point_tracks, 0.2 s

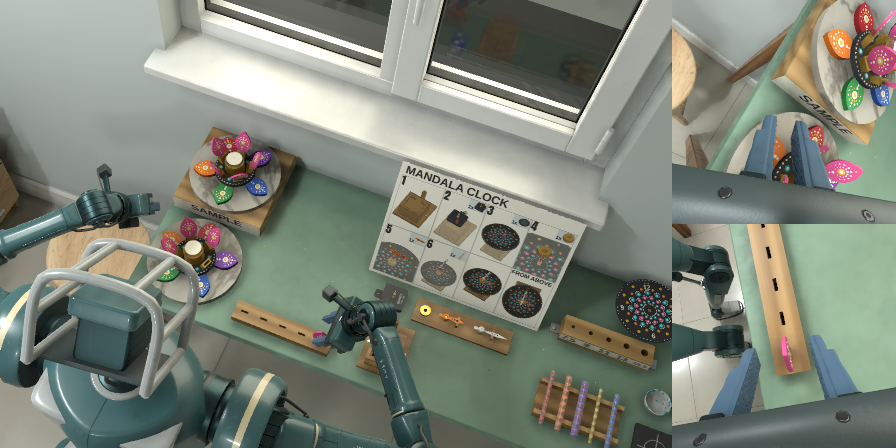R -27 234 1791, -53 25 81, 37 -79 48, 48. L -425 -38 1877, 33 -2 94, 93 -14 -33, 16. Base. Camera 1759, 7 -49 -87
0: (352.5, 321.6, 1.693)
1: (316.7, 343.2, 1.774)
2: (328.4, 316.6, 1.807)
10: (118.9, 206.6, 1.763)
11: (156.2, 205.1, 1.871)
12: (142.8, 207.5, 1.883)
base: (0.000, 0.000, 0.000)

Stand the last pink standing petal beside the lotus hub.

0: (351.8, 324.6, 1.707)
1: (316.3, 345.9, 1.788)
2: (328.0, 319.5, 1.821)
10: (118.9, 206.6, 1.763)
11: (156.2, 205.1, 1.870)
12: (142.8, 207.5, 1.882)
